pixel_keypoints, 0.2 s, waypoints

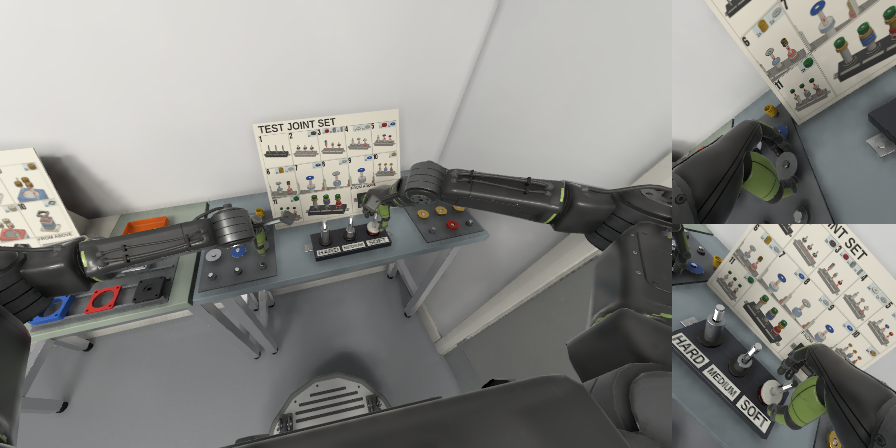R 110 -12 628, 1 67 75, -44 -67 60, 43, tips 15 17 125, 24 75 126, 6 75 126, -10 42 57, -22 41 52. L -207 59 629, 1 66 75, 32 71 -63, 35, tips 15 -22 124, 24 -71 125, 6 -72 125, -10 -40 66, -21 -39 60. Base. Head -10 48. Camera 1332, 0 -67 -75

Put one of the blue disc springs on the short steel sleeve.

R548418435548487437534462450t500499500i500504500m500503500r500498507l500498505 L413486499427539504425521495t500497500i500499500m501499500r500500499l500500500 B500500500
